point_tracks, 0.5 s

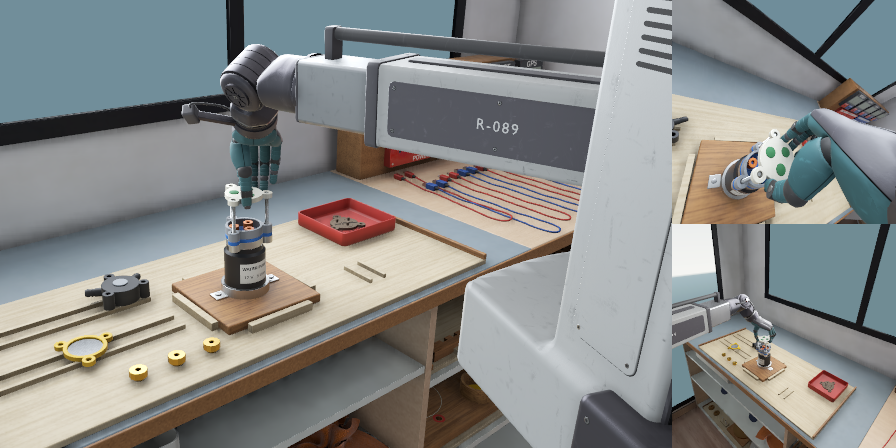R -141 -51 1099, -3 92 39, -10 -39 92, 52, tips 14 13 122, 21 81 123, 4 79 123, -12 72 120, -28 74 107. Base. Camera 572, 3 -92 -38
0: (243.9, 115.9, 1.053)
1: (245.1, 198.5, 1.066)
2: (245.9, 182.9, 1.132)
3: (0.014, 0.013, 0.122)
4: (0.021, 0.081, 0.123)
5: (0.004, 0.079, 0.123)
6: (-0.012, 0.072, 0.120)
7: (-0.028, 0.074, 0.107)
base: (0.000, 0.000, 0.000)

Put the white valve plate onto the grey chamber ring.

0: (244.0, 139.6, 1.066)
1: (245.4, 219.1, 1.087)
2: (245.9, 205.8, 1.139)
3: (0.016, 0.031, 0.118)
4: (0.021, 0.068, 0.122)
5: (0.004, 0.072, 0.122)
7: (-0.028, 0.075, 0.107)
